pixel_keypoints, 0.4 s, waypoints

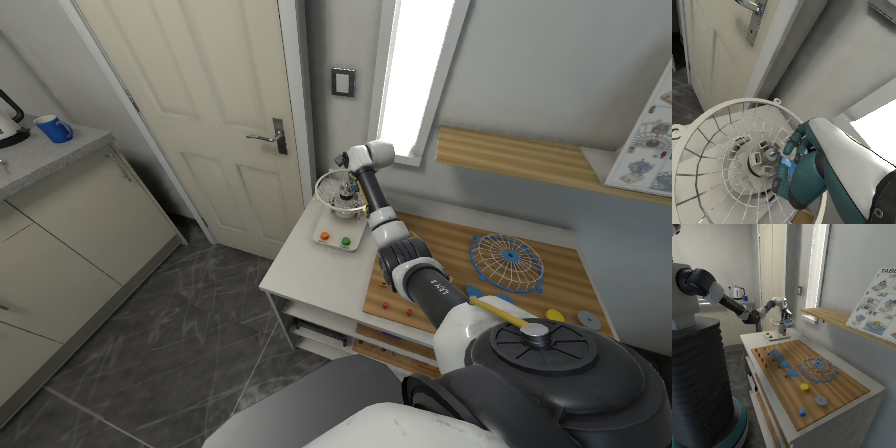R 60 -131 856, -9 67 73, -22 -73 65, 6, tips 17 32 106, 18 62 107, 6 44 67, -10 41 58, -22 41 52. Base. Head -26 47. Camera 705, 1 -67 -74

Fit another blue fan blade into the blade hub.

R522384463518436462515426471t500499500i500501500m500499506r500500508l502497506 B500500500
